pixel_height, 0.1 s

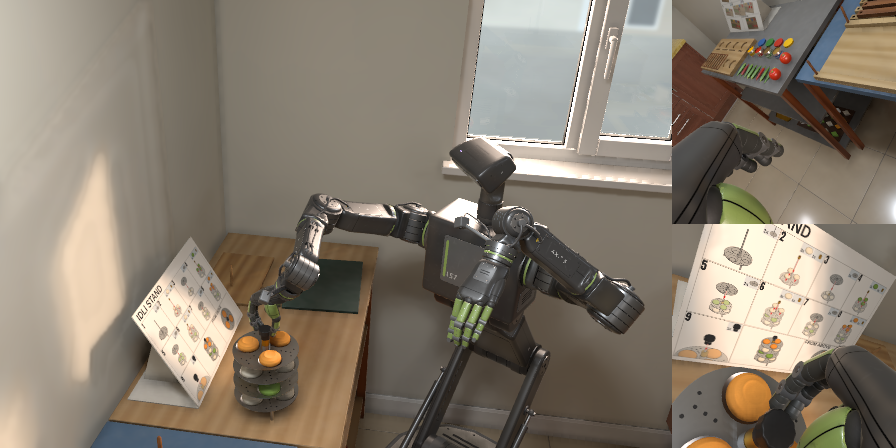R -144 967 1335, 0 100 0, -78 0 63, 31, tips 15 24 124, 24 70 126, 6 71 125, -10 42 56, -22 42 51. L 290 771 1095, 0 100 0, 63 0 78, 96, tips 15 12 123, 21 -106 124, 4 -106 125, -13 -107 122, -28 -104 102. Base. Camera 1194, 1 45 89, 100 -3 0

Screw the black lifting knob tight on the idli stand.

R265327227500500500509t500496500i500505500m500504500r500499504l500499504 L467324422 B500500500
